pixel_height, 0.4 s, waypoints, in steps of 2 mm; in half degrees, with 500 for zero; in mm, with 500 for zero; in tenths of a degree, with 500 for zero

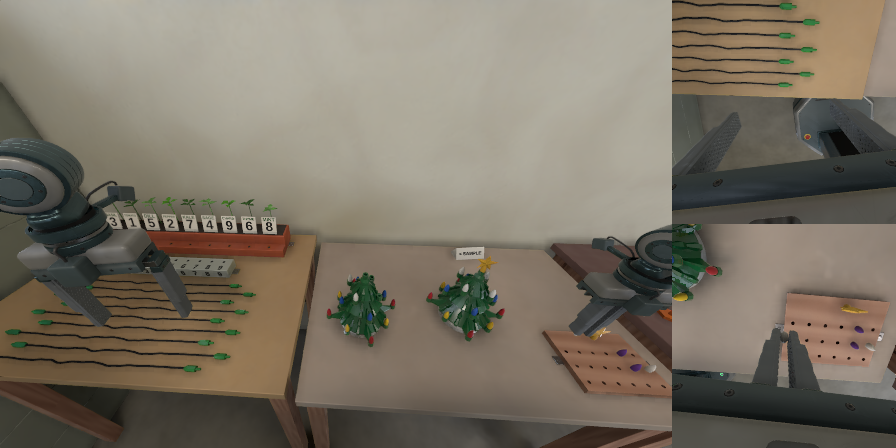R 586 512 293, 1 100 0, 99 -1 -11, 12. L -343 359 236, 0 100 0, 99 0 12, 128. Base. Camera 1373, 0 58 82, 100 0 0

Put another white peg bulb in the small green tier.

R524307462500514501499 L143311507500500500500 B500500500
